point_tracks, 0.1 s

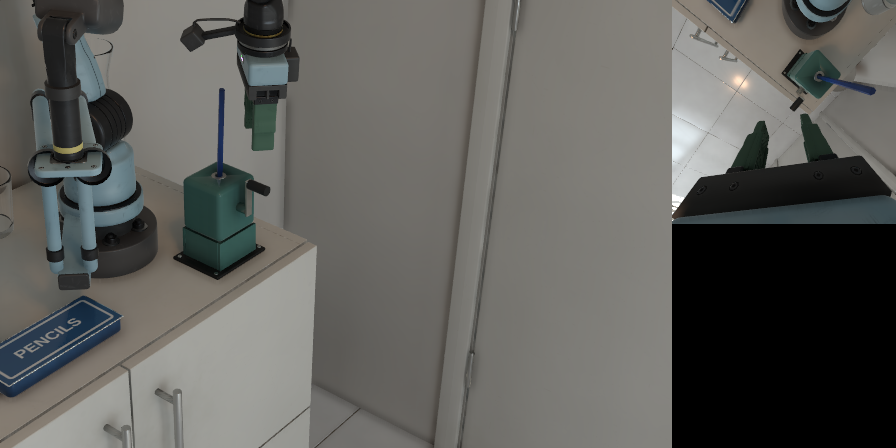R -102 -124 1483, -8 81 59, -23 -59 78, 46. Camera 905, 4 -86 -51
0: (261.4, 47.6, 1.412)
1: (262.5, 142.2, 1.457)
2: (253.7, 116.2, 1.508)

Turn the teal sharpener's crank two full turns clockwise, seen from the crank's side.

0: (265.9, 79.6, 1.419)
1: (255.8, 164.5, 1.485)
2: (267.2, 131.8, 1.529)
